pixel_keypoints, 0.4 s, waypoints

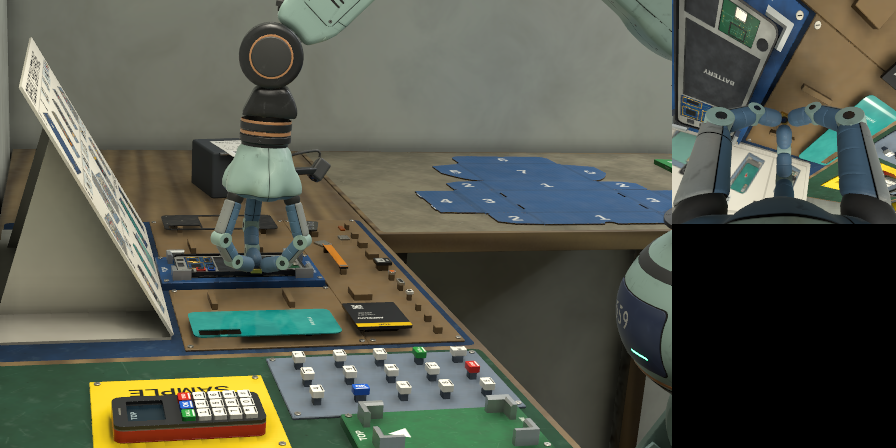R -95 53 1319, -8 98 20, 23 22 -95, 10, tips 0 -12 133, 12 7 133, -12 7 133. Base. Camera 435, 6 -96 -26

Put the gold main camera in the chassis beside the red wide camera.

R370403526360546522362553526t500501499i499499499m501499499
